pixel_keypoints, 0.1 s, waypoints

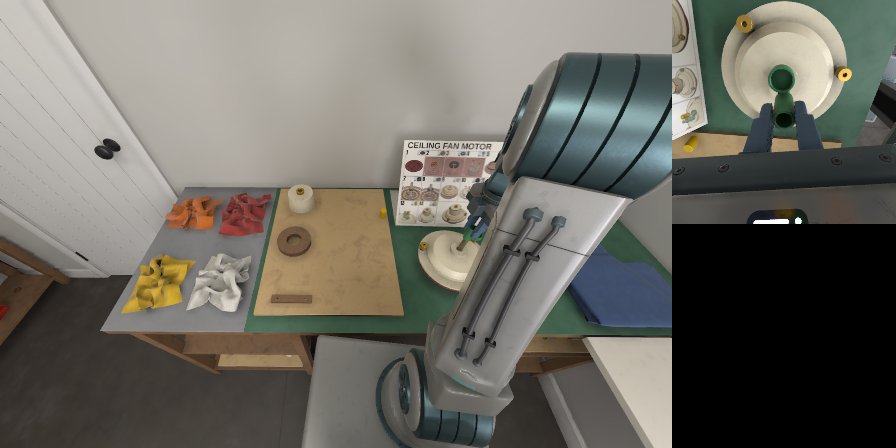R 368 15 665, 0 64 77, 17 76 -63, 21. Base. Camera 716, 0 -64 -77

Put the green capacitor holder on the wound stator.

R655462508631502503637516511 B500500500
